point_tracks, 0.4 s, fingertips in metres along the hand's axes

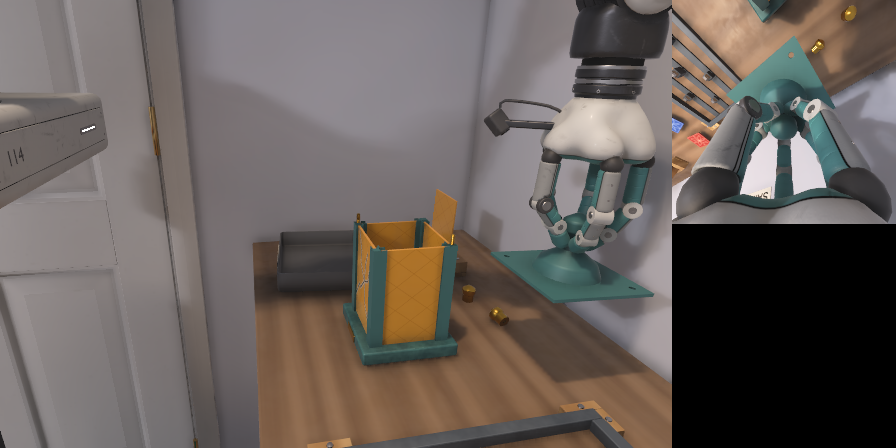R 266 13 477, -2 94 34, 98 -4 18, 11, tips 0 -13 146, 12 -4 146, 8 11 146, -8 12 146, -13 -4 146. Base. Camera 342, 1 -94 -34
0: (596.8, 125.3, 0.436)
1: (560.0, 235.2, 0.474)
2: (584.6, 233.9, 0.480)
3 thumb: (0.000, -0.013, 0.146)
4 index: (0.012, -0.004, 0.146)
5 middle: (0.008, 0.011, 0.146)
6 ring: (-0.008, 0.012, 0.146)
7 little: (-0.013, -0.004, 0.146)
base: (0.000, 0.000, 0.000)

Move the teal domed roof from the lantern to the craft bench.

0: (576.1, 210.2, 0.469)
1: (541.2, 307.2, 0.505)
2: (570.3, 304.5, 0.512)
3 thumb: (0.000, 0.010, 0.129)
4 index: (-0.023, 0.008, 0.117)
5 middle: (-0.012, -0.016, 0.119)
6 ring: (0.012, -0.018, 0.117)
7 little: (0.020, 0.008, 0.119)
